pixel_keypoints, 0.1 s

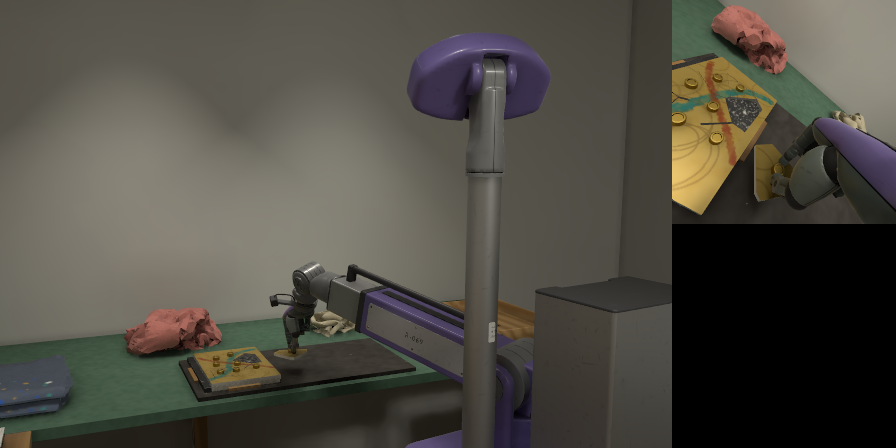R -113 321 1723, 0 100 10, -32 -9 94, 0, tips 15 37 121, 15 65 122, 7 32 70, -8 29 65, -17 31 56. Base. Camera 601, 0 -99 -12

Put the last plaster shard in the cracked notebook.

R448614504449683504449680504t501508497i501493499m500500500r500500499l500500501 B500500500
